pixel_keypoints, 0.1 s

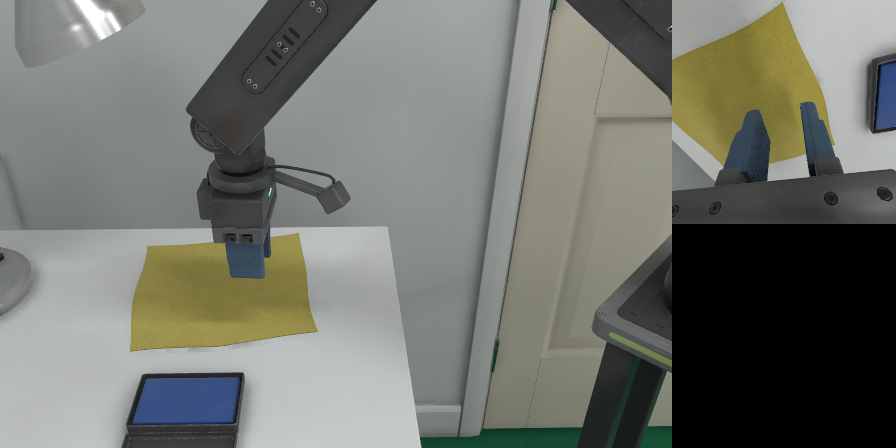R -97 37 747, 0 84 55, -8 55 -83, 30. Camera 1274, 0 -85 -53

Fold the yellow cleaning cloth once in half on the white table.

R384470493396585494393626493
